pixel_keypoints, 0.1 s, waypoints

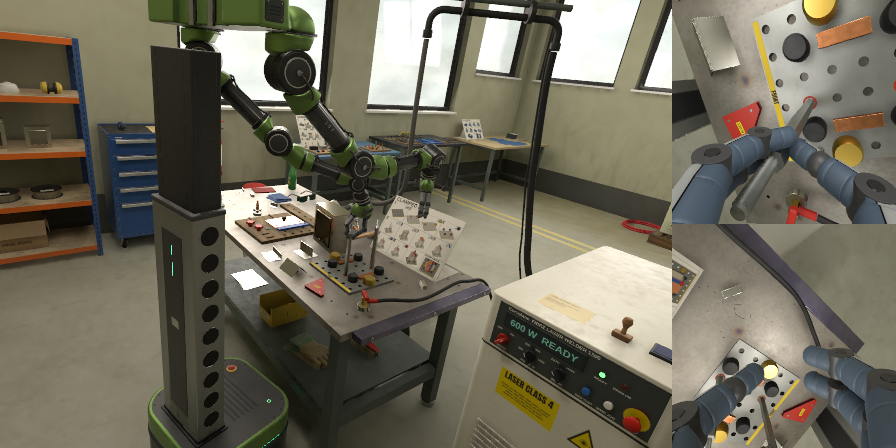R 344 -41 1644, -14 99 8, -11 7 -99, 30, tips 0 -24 145, 12 23 146, -12 23 147. L 65 46 1729, -37 89 27, 89 26 38, 3, tips 0 12 144, 12 1 142, -12 -16 147. Base. Camera 1617, 10 -93 -36

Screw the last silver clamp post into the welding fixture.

R589439501584483504585484497t500500500i500500500m500500500 L525477501519517503510514495t500510501i500481503m500492500 B500500500
